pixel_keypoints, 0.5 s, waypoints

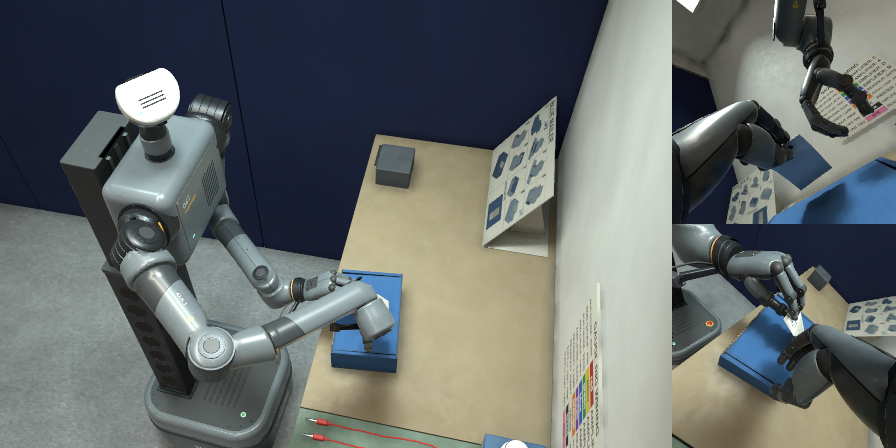R 81 282 1649, 1 75 66, 12 -66 74, 31, tips 17 23 123, 26 70 125, 6 70 125, -15 71 121. L 52 189 1713, 93 29 20, -34 57 75, 0, tips 17 -42 123, 24 -54 125, 6 -53 124, -14 -43 57. Base. Camera 2406, -2 -64 -77

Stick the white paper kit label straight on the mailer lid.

R533621500531683498533655502t500500500i500500500r500500500 L475596509517620510521614506t502486495i499509497m500507497r500500500 B500500500
